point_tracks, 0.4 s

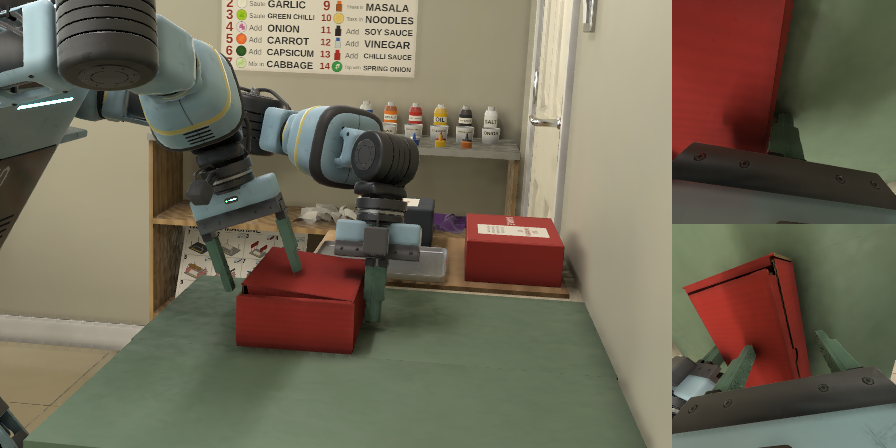R -99 64 1245, 31 94 16, -94 28 17, 84. L 49 119 1250, -8 100 -5, 99 7 -14, 0. Base. Camera 1192, 4 -98 -20
0: (231.0, 186.0, 1.226)
1: (297.2, 260.3, 1.236)
2: (224.1, 281.8, 1.254)
10: (378.9, 222.6, 1.256)
11: (379.4, 312.6, 1.248)
12: (364.5, 311.3, 1.251)
base: (0.000, 0.000, 0.000)

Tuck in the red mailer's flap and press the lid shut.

0: (229.6, 197.0, 1.229)
1: (294.9, 271.5, 1.240)
2: (222.1, 292.1, 1.257)
10: (379.2, 222.3, 1.256)
11: (379.6, 312.4, 1.248)
12: (364.8, 311.1, 1.251)
